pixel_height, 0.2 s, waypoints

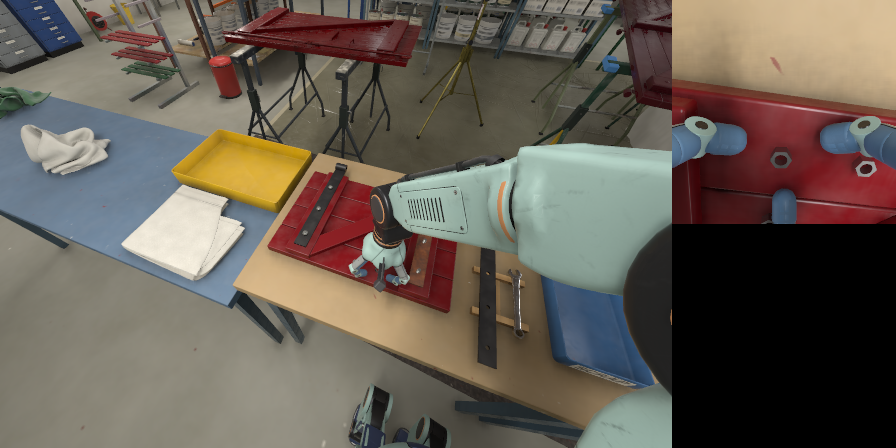R 103 555 258, 0 100 -1, -73 1 68, 55, tips 0 -36 135, 30 18 137, -30 18 137. Base. Camera 582, 0 81 58, 100 0 0

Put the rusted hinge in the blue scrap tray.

R377266042499500500509t500498499i505503502m494503503 B500500500
